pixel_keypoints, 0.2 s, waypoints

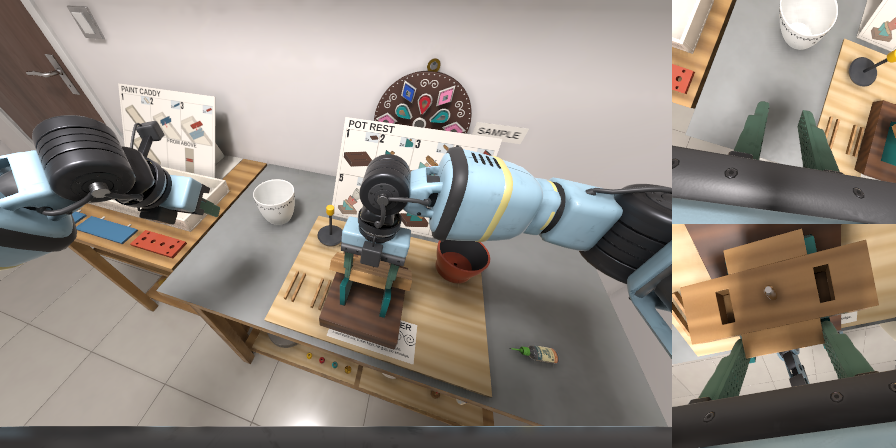R 65 103 498, -4 77 63, 95 22 -21, 71. L -254 -29 479, 10 20 98, 98 14 -13, 31. Base. Head 0 47. Camera 1345, 0 -68 -73

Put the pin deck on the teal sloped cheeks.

R539512502511572500551588504 L317445499 B500500500
